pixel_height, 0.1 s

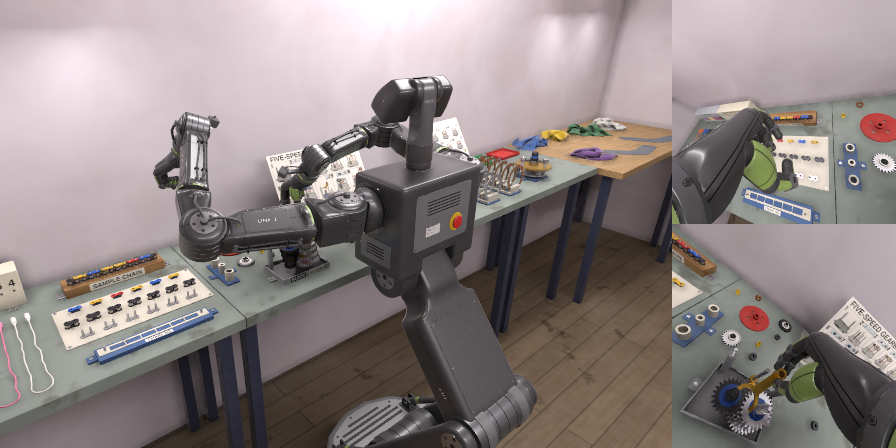R -141 585 1356, -3 100 -1, -64 -1 77, 10, tips 15 33 125, 25 58 126, 6 58 125, -10 43 56, -22 42 51. L -414 448 1182, 6 98 17, 94 0 -35, 20, tips 17 -22 106, 17 -71 108, 6 -44 74, -10 -40 66, -22 -39 60. Base. Camera 769, 0 42 91, 100 1 0

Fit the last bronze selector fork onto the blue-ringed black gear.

R289212181500498500490t502511497i498492497m500497499r500500500l500500500 L181190321500500500501t500500500i500499500m500500500r500500499l501500500
